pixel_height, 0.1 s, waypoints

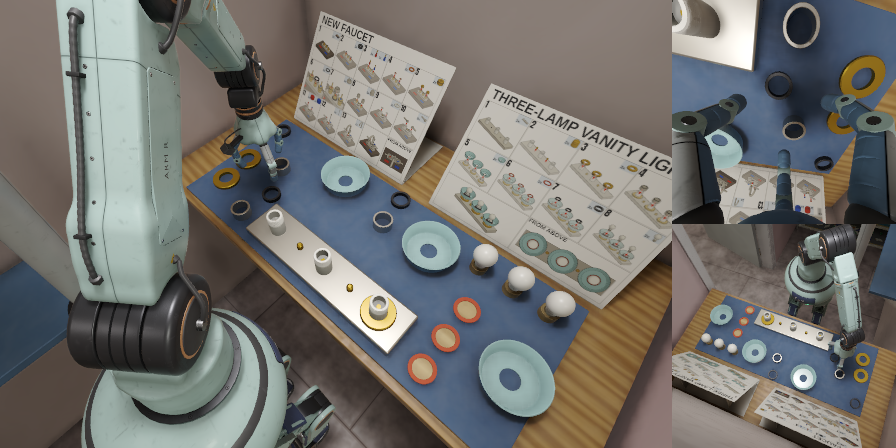R -205 624 623, 0 100 -1, -49 1 87, 94, tips 0 -55 146, 47 27 147, -47 28 147. Base. Camera 743, -4 82 57, 100 4 0

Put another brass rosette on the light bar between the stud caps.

R247145099501496501501t500500500i501500500m500500500
